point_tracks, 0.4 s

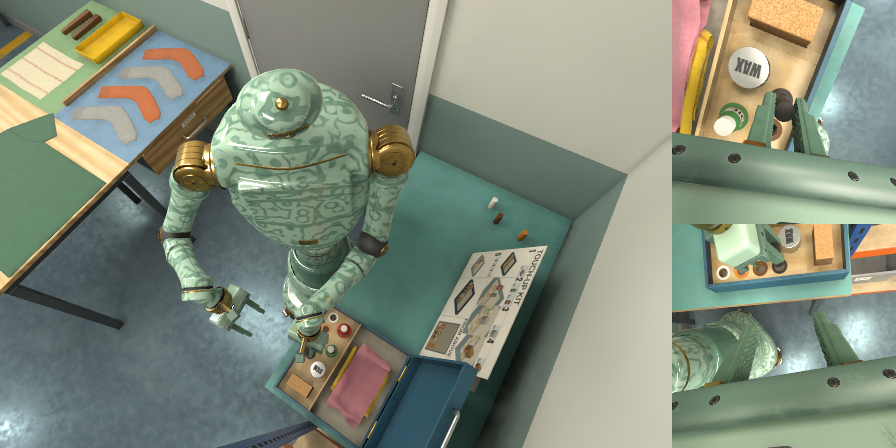R -235 278 1071, 53 56 64, -43 82 -37, 60. L -87 389 1149, -8 69 72, -90 -36 25, 19. Base. Camera 1288, -6 -44 -90
0: (222.6, 302.5, 0.994)
1: (259.8, 307.8, 1.086)
2: (245.4, 333.7, 1.056)
10: (307.5, 331.0, 1.063)
11: (300.9, 347.3, 1.154)
12: (312.1, 353.0, 1.144)
base: (0.000, 0.000, 0.000)

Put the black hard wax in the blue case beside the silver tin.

0: (222.5, 302.5, 0.994)
1: (259.8, 307.9, 1.086)
2: (245.4, 333.7, 1.056)
10: (308.5, 331.5, 1.073)
11: (302.1, 347.8, 1.163)
12: (312.5, 353.0, 1.154)
